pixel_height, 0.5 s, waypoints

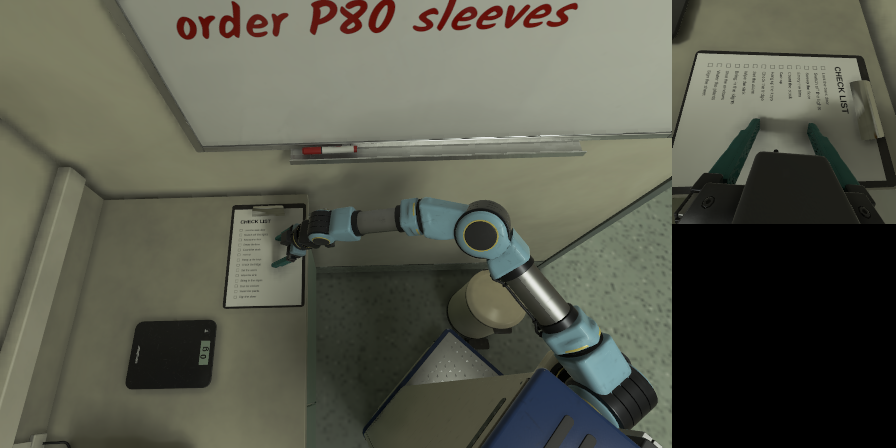R -194 1049 373, -59 81 4, 7 0 100, 70. Camera 1067, -2 92 40, 100 2 0

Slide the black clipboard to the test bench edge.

R298254013499500498501
